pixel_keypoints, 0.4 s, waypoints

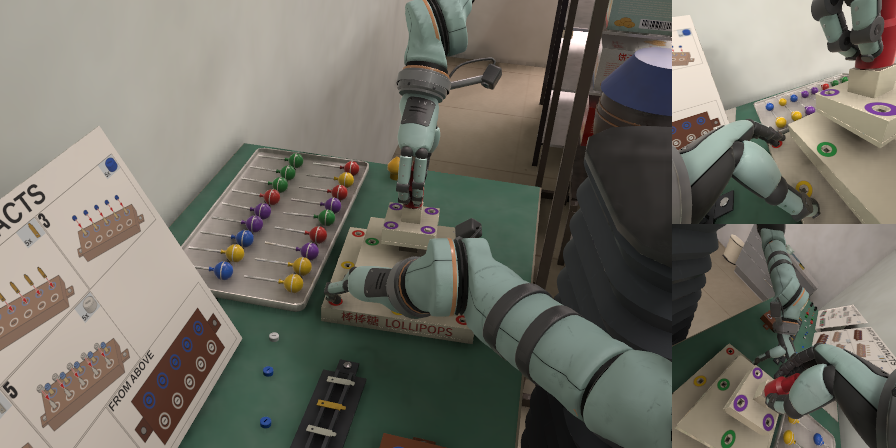R 99 -42 901, -2 84 54, -33 50 -80, 18, tips 14 25 104, 20 55 105, 5 57 104. L 50 97 899, 11 42 90, 96 19 -21, 81, tips 14 7 103, 20 -88 105, 5 -90 105. Base. Camera 1398, 2 -84 -54

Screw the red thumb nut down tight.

R585315499585447486570452512t501516494i499492498m500493498 L534566502577632502503606501t493497500i500500500m499502501 B500500500
